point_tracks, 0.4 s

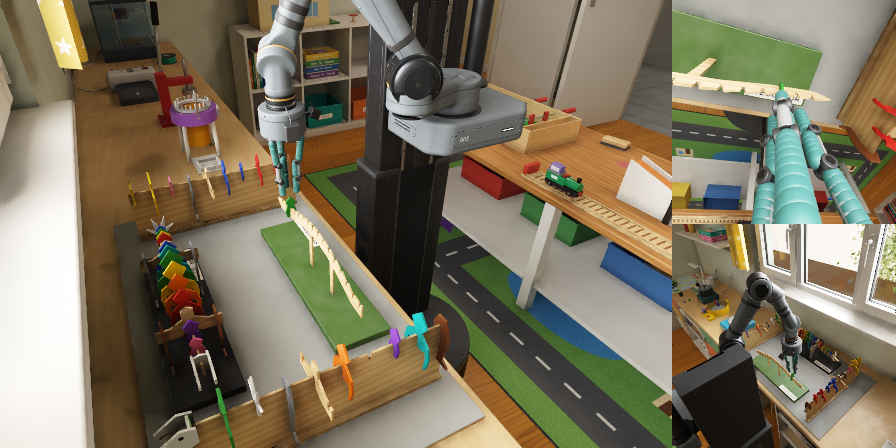R -113 -89 1083, 1 82 58, -99 -5 10, 24. Base. Camera 710, 0 -83 -56
0: (283.2, 138.9, 1.014)
1: (296.3, 186.0, 1.081)
2: (278.2, 185.2, 1.085)
base: (0.000, 0.000, 0.000)

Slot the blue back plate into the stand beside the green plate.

0: (266.6, 122.1, 1.035)
1: (279.1, 171.3, 1.093)
2: (264.5, 167.3, 1.112)
